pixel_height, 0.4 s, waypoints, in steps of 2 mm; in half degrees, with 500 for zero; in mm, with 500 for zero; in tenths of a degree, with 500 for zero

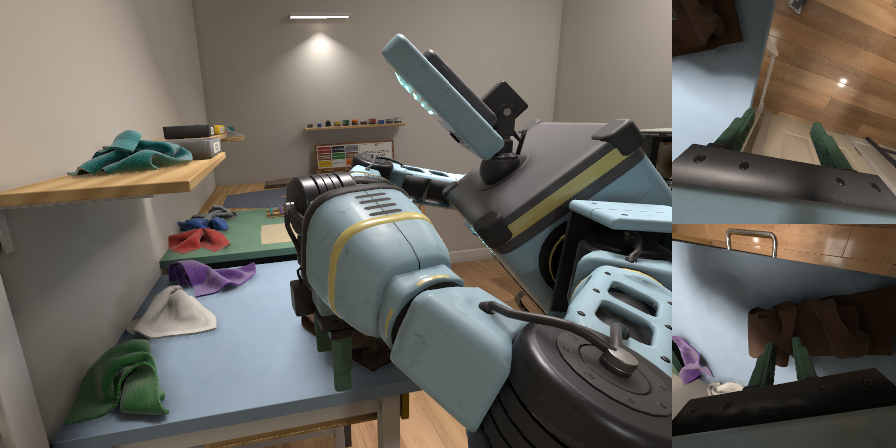R -1 353 673, -25 90 36, 50 44 -74, 24. L -20 298 448, 0 100 0, 28 0 -96, 77. Base. Camera 1162, -1 25 97, 100 5 0

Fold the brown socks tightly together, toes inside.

R346309410500500500503 L332359431
